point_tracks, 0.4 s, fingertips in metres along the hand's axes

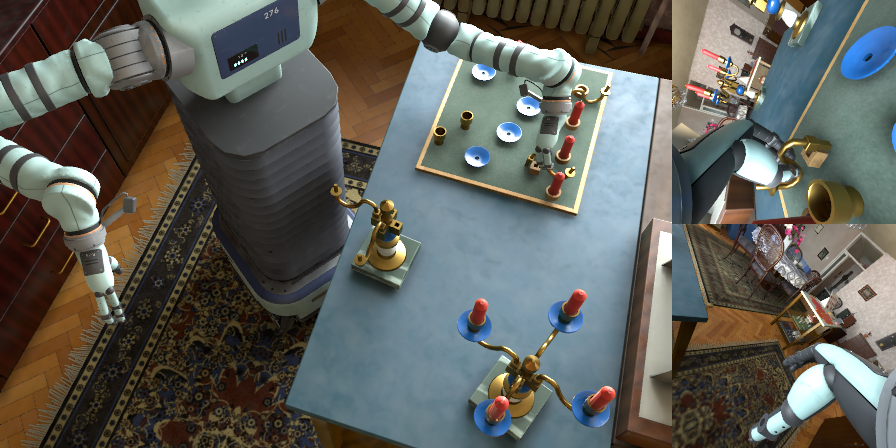R -380 122 1131, 6 50 86, 16 85 -50, 81, tips 12 -8 104, 17 86 105, 4 87 105. L 470 -136 1440, 30 64 71, 39 -76 51, 1, tips 13 -32 104, 18 -48 105, 4 -42 105. Base. Camera 1258, -6 -50 -87
0: (90.7, 262.2, 1.027)
1: (117.5, 267.5, 1.156)
2: (117.2, 319.6, 1.106)
3 thumb: (0.012, -0.008, 0.104)
4 index: (0.017, 0.086, 0.105)
5 middle: (0.004, 0.087, 0.105)
10: (542.4, 121.2, 1.355)
11: (547.5, 158.2, 1.446)
12: (545.4, 164.9, 1.435)
13 thumb: (0.013, -0.032, 0.104)
14 index: (0.018, -0.048, 0.105)
15 middle: (0.004, -0.042, 0.105)
base: (0.000, 0.000, 0.000)

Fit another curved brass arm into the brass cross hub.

0: (90.5, 262.1, 1.027)
1: (117.4, 267.4, 1.156)
2: (117.1, 319.5, 1.106)
4 index: (0.017, 0.087, 0.105)
10: (542.8, 119.7, 1.351)
11: (547.9, 157.0, 1.441)
12: (545.8, 163.4, 1.431)
13 thumb: (0.014, -0.038, 0.103)
14 index: (0.018, -0.043, 0.104)
15 middle: (0.004, -0.040, 0.104)
